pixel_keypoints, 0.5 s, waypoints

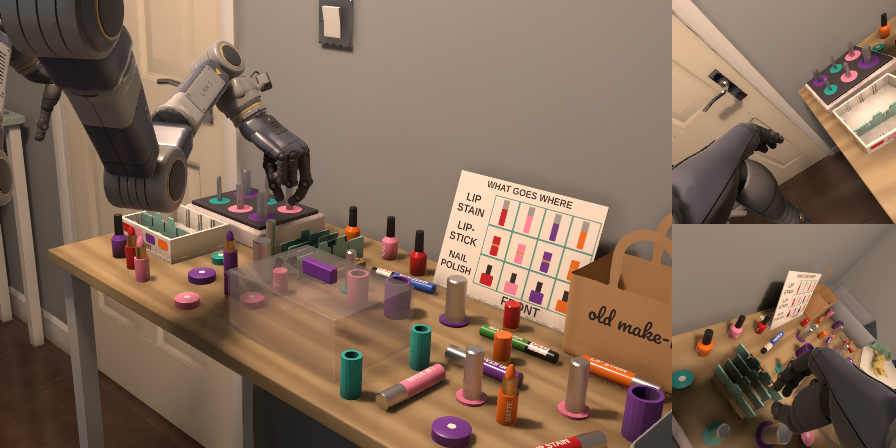R -82 -49 1354, 0 94 34, 91 14 -40, 12, tips 15 34 124, 24 60 126, 7 60 125, -10 41 66, -22 39 59. L -499 -176 1520, -2 94 33, -70 22 -68, 96, tips 15 12 123, 21 -106 124, 4 -106 125, -13 -107 122, -28 -104 102. Base. Camera 539, 2 -94 -33

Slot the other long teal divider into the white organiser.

R487377490477478494493486485t500500500i499500500m500500500r500500499l500500499 L229263500
